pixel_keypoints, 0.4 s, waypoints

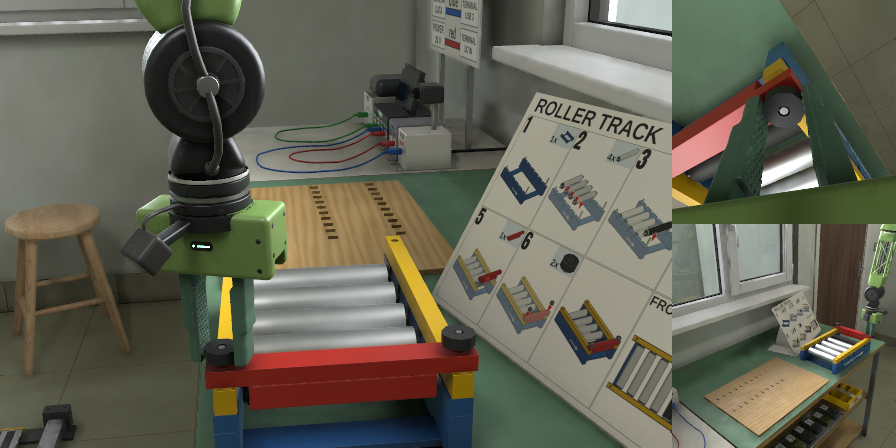R -97 116 666, 2 95 33, -97 -6 23, 29. Base. Camera 434, -2 -95 -32

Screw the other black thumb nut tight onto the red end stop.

R376504500391707497380694503 B500500500
